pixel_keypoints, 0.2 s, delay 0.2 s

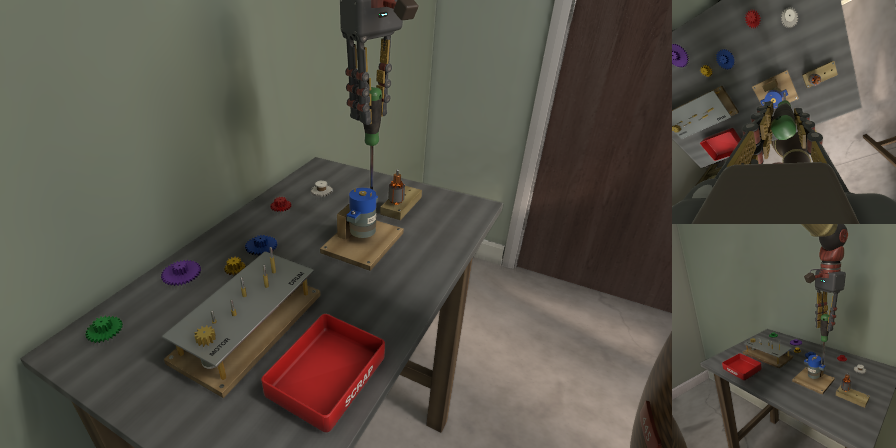R 60 -202 823, 3 84 55, 80 -35 48, 33. Camera 550, -3 -84 -55

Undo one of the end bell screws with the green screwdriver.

R535213502529322520540324483
